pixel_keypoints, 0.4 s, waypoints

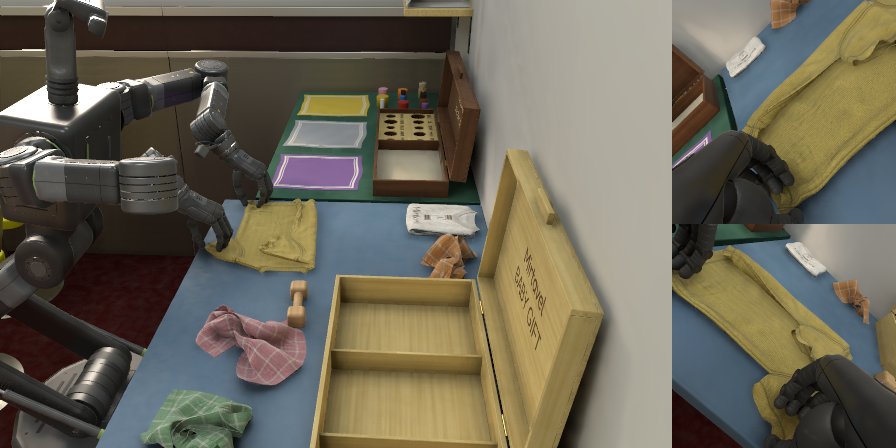R -289 42 1518, 2 88 47, 100 -4 2, 26, tips 15 26 124, 21 67 125, 4 68 125, -13 68 122, -28 70 110. L -217 -57 1705, 2 88 47, -98 -8 19, 22, tips 15 -28 124, 21 -65 125, 4 -65 125, -13 -66 122, -27 -68 110. Base. Camera 1561, -1 -88 -47

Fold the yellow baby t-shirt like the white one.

R372458501369527501385527501t500504500i500496500m500494500r500493500l500493500 L413404500412467500423468501t500494500i500506501m500505500r500507500l500507499 B500500500
